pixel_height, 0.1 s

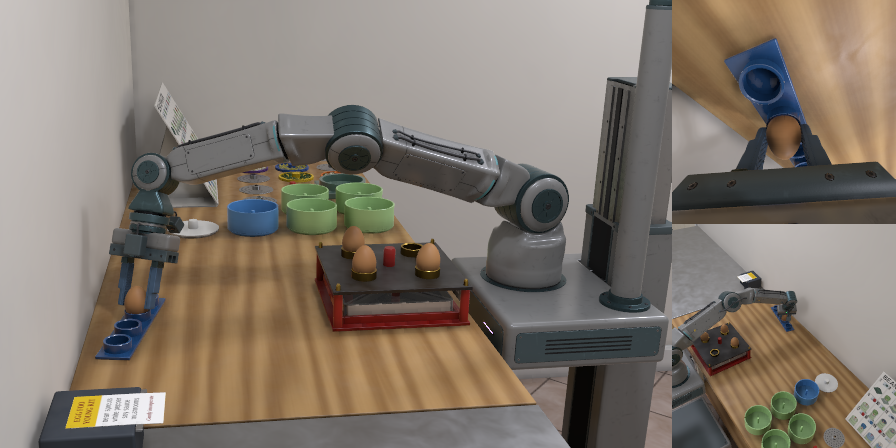R -338 571 1367, -12 93 -35, 95 1 -30, 40. Base. Camera 609, 1 30 96, 100 -2 0

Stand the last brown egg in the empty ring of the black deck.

R136297043500500500497 B500500500
